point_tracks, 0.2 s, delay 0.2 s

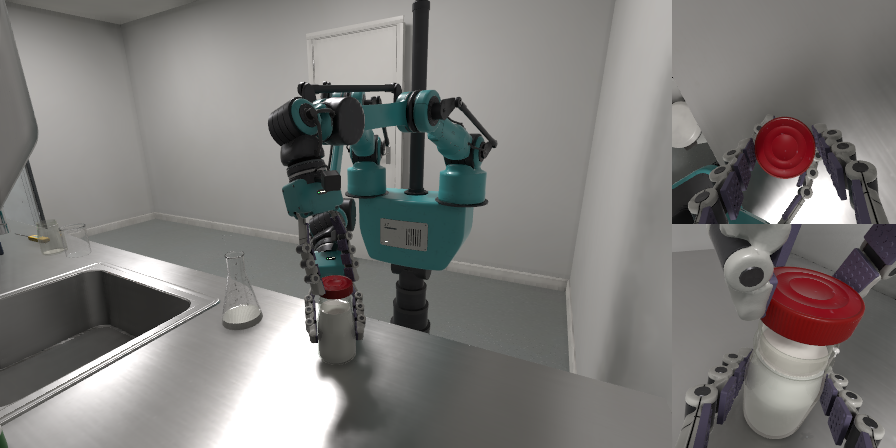R 0 177 592, 7 67 -74, -100 5 -5, 63. L -3 85 569, 25 97 1, -77 20 -60, 58. Camera 387, -4 -96 -28
0: (330.6, 272.7, 0.680)
1: (359.6, 326.4, 0.594)
2: (310.6, 329.7, 0.590)
10: (314.5, 203.9, 0.568)
11: (313.6, 283.2, 0.545)
12: (351.0, 269.0, 0.592)

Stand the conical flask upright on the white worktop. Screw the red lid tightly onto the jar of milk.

0: (330.5, 272.9, 0.680)
1: (355.3, 326.9, 0.593)
2: (314.7, 329.7, 0.590)
10: (314.7, 213.4, 0.575)
11: (316.7, 291.0, 0.555)
12: (348.3, 278.4, 0.595)
